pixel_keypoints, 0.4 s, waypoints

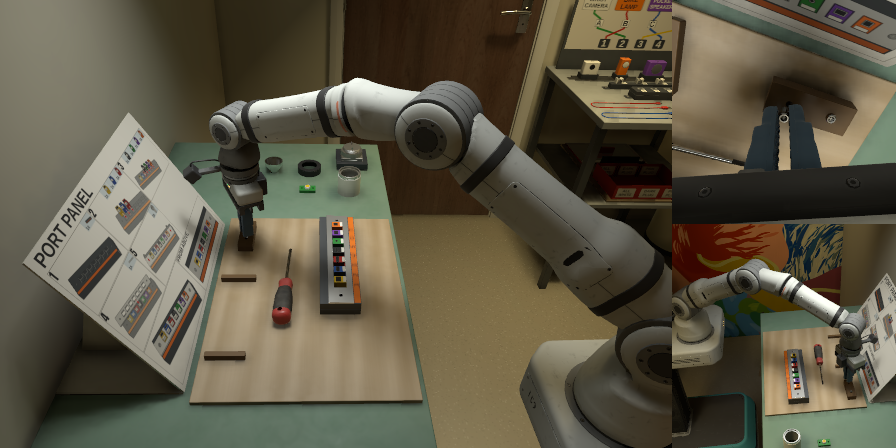R -179 8 1004, -2 79 61, -44 -55 71, 8. Base. Camera 674, 3 -80 -60

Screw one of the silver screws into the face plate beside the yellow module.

R428427446435511454427506443
